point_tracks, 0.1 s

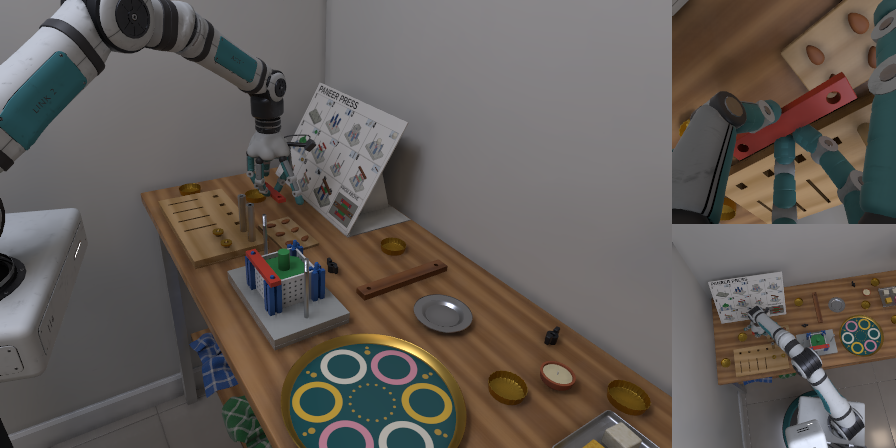R -161 -88 1192, -3 87 49, -85 23 -47, 17, tips 0 -18 147, 94 -30 143, 9 13 146, -9 13 147, -94 -31 144. Base. Camera 1416, 3 -87 -49
0: (267.8, 140.9, 1.133)
1: (276.4, 186.0, 1.200)
2: (262.8, 189.0, 1.183)
3: (0.000, -0.018, 0.147)
4: (0.094, -0.030, 0.143)
5: (0.009, 0.013, 0.146)
6: (-0.009, 0.013, 0.147)
7: (-0.094, -0.031, 0.144)
base: (0.000, 0.000, 0.000)

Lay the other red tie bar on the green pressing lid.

0: (268.7, 140.9, 1.131)
1: (274.4, 186.6, 1.195)
2: (266.3, 188.4, 1.184)
3: (0.000, -0.004, 0.139)
5: (0.005, 0.004, 0.141)
6: (-0.004, 0.001, 0.140)
7: (-0.099, -0.032, 0.140)
base: (0.021, -0.037, 0.002)
